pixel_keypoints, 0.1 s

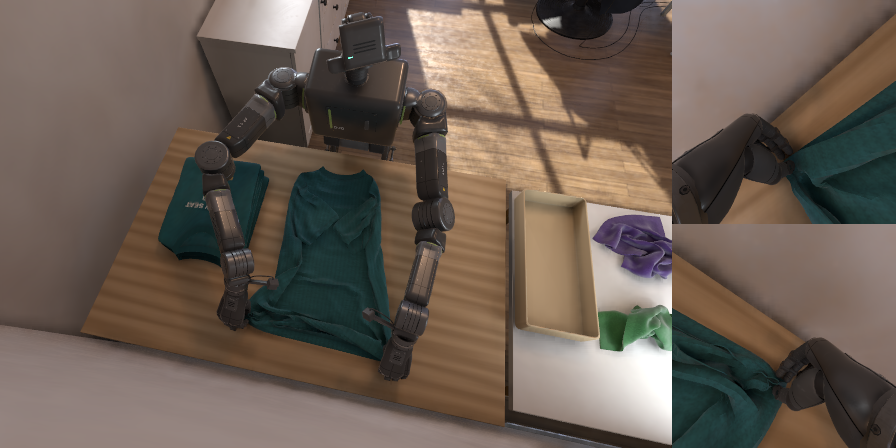R -269 276 1024, 1 41 91, -30 87 -39, 11, tips 15 33 125, 21 59 126, 4 59 125, -13 57 122, -28 61 109. L 140 389 976, 1 38 92, 29 -89 36, 8, tips 14 -34 125, 21 -57 126, 4 -57 125, -13 -57 122, -27 -59 109. Base. Camera 1070, -1 -40 -92

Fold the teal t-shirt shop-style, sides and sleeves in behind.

R397626500410632498407642502t500505500i500495500m500495500r500494500l500495500 L554701505549696503548706506t501493500i500506500m500505500r500505500l500504500
